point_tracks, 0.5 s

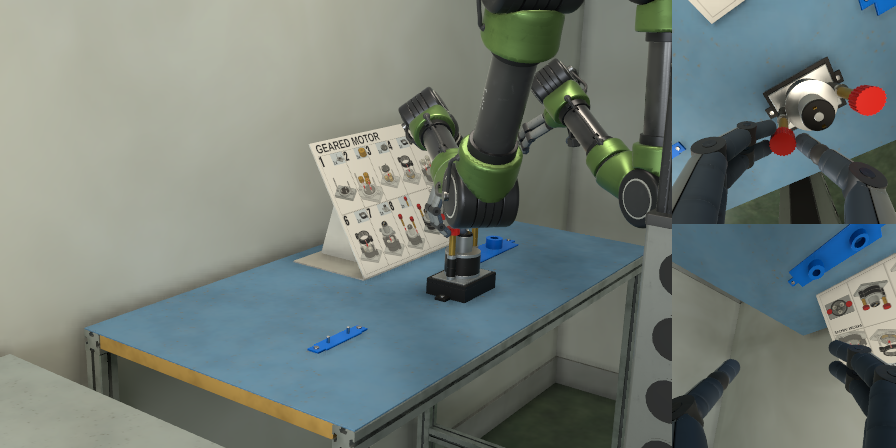R 454 -176 2075, -14 46 88, -97 12 -21, 89, tips 0 -54 145, 12 53 147, -12 53 147. L 226 7 1863, -2 96 26, 95 -6 30, 20, tips 0 20 144, 12 -16 146, -12 -18 146. Base. Camera 646, 1 -96 -27
0: (566.3, 109.3, 1.969)
1: (570.3, 138.2, 2.086)
2: (523.1, 143.2, 2.063)
3: (0.000, -0.054, 0.145)
4: (0.012, 0.053, 0.147)
5: (-0.012, 0.053, 0.147)
10: (455.7, 165.4, 1.831)
11: (461.9, 225.8, 1.869)
12: (443.0, 227.1, 1.857)
13: (0.000, 0.020, 0.144)
14: (0.012, -0.016, 0.146)
15: (-0.012, -0.018, 0.146)
base: (0.000, 0.000, 0.000)

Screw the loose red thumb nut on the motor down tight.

0: (566.4, 109.2, 1.969)
1: (570.5, 138.2, 2.086)
2: (523.1, 143.2, 2.063)
5: (-0.012, 0.054, 0.147)
10: (454.9, 165.0, 1.832)
11: (452.5, 223.3, 1.883)
12: (451.7, 228.8, 1.845)
13: (0.000, 0.020, 0.146)
14: (0.012, -0.017, 0.147)
15: (-0.012, -0.018, 0.147)
